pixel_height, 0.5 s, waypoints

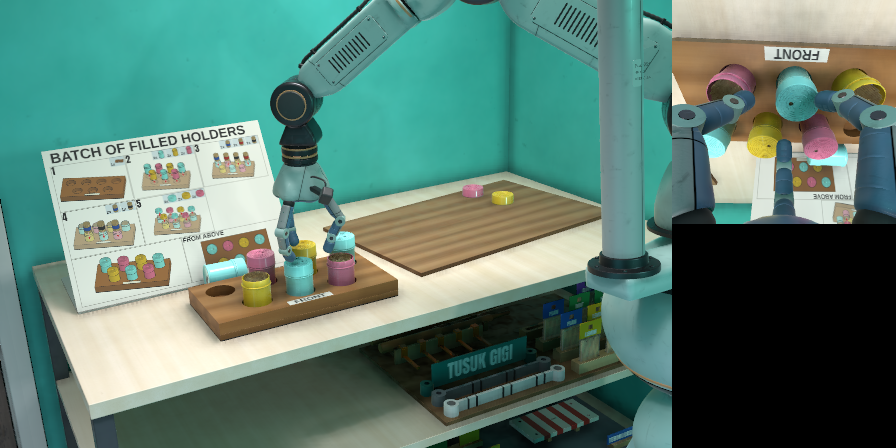R -80 492 1321, -2 100 3, -100 -2 3, 64, tips 0 -40 146, 35 21 146, -34 20 146. Base. Camera 602, -2 33 95, 100 5 0

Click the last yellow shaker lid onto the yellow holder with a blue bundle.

R348221118499501500504t500498501i501500501m498501500 B500500500
